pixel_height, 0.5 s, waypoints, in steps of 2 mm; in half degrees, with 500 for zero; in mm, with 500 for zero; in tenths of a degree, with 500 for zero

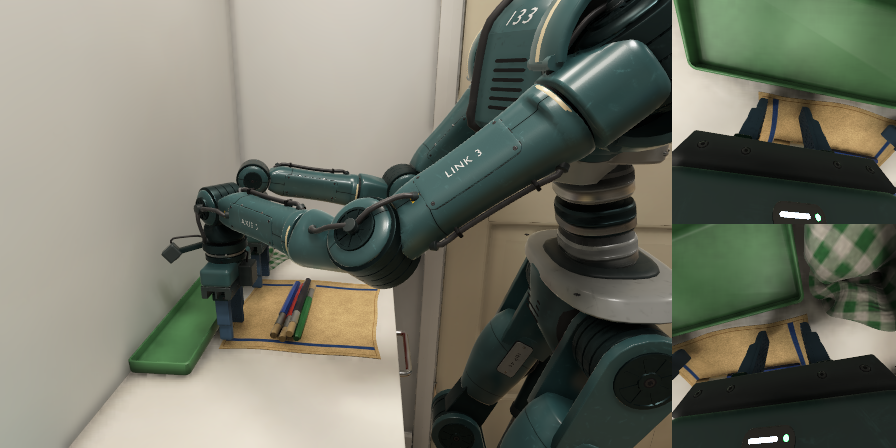R -157 401 853, 1 100 0, 12 0 99, 45. L -176 402 669, 1 100 -1, 12 1 99, 45. Base. Camera 1208, 0 32 95, 100 0 0

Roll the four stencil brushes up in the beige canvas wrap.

R260281397 L232329397501501501500 B500500500
